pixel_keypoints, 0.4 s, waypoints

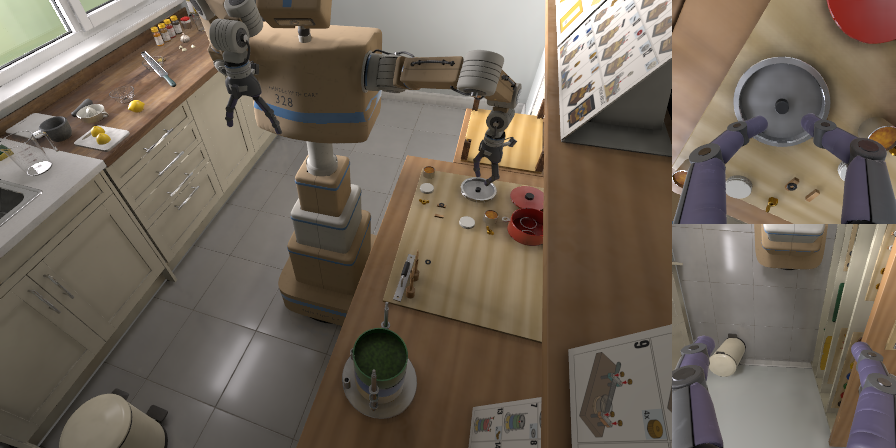R -224 -267 1027, 7 67 74, 94 20 -26, 126, tips 0 -74 146, 0 74 147. L 501 -157 1288, 7 67 74, 36 68 -64, 31, tips 0 24 146, 0 -23 146. Base. Camera 957, -7 -67 -74

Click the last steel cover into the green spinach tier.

R406290500394347500441357500 L648404530646453525635437530t500500500i500499500 B500500500
